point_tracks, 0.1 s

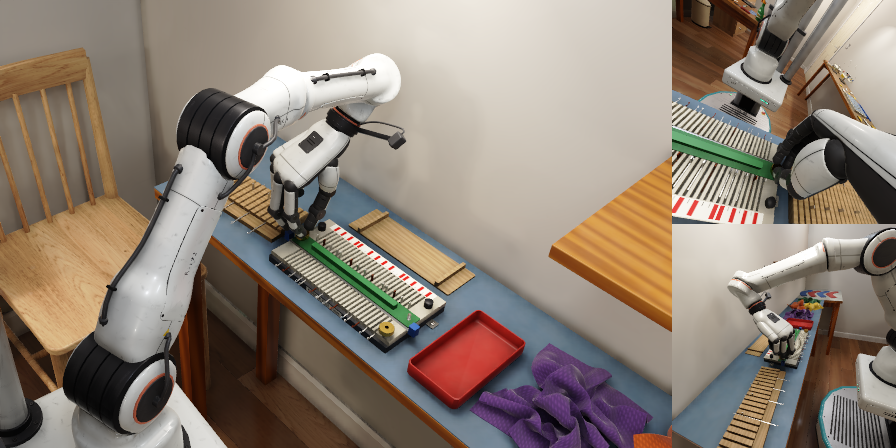R -60 0 1395, -8 79 61, -85 27 -46, 2, tips 22 55 175, 33 79 177, 9 79 177, -14 57 93, -30 55 84. Base. Camera 936, 8 -78 -62
0: (306.5, 169.4, 1.322)
1: (308.2, 221.3, 1.400)
2: (297.7, 224.5, 1.390)
3: (0.022, 0.055, 0.175)
4: (0.033, 0.079, 0.177)
5: (0.009, 0.079, 0.177)
6: (-0.014, 0.057, 0.093)
7: (-0.030, 0.055, 0.084)
base: (0.000, 0.000, 0.000)

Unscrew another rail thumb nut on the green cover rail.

0: (306.5, 173.7, 1.325)
1: (307.1, 224.6, 1.404)
2: (298.1, 227.8, 1.395)
3: (0.024, 0.072, 0.169)
4: (0.032, 0.071, 0.175)
5: (0.008, 0.071, 0.172)
6: (-0.014, 0.057, 0.088)
7: (-0.029, 0.055, 0.080)
